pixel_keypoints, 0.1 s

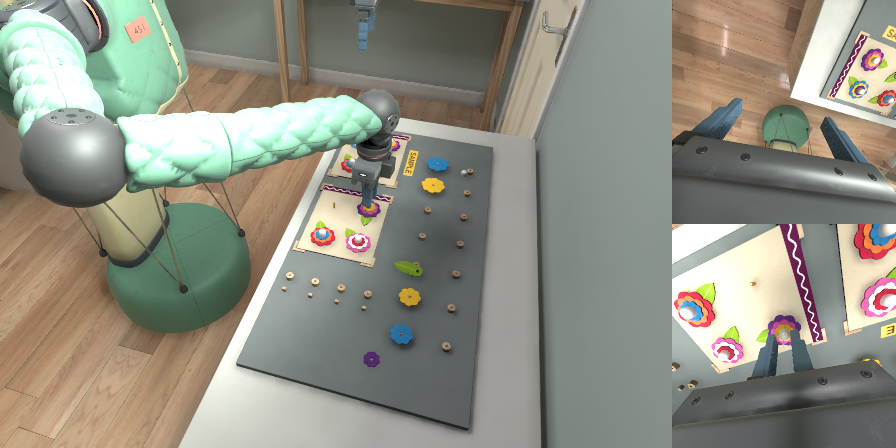R 72 -59 1004, -1 69 72, 39 -66 64, 19. L 79 -493 1209, 0 69 72, -21 71 -68, 110. Camera 739, 0 -69 -72

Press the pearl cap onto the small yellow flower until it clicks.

R536392500531463506533454494 L532147500
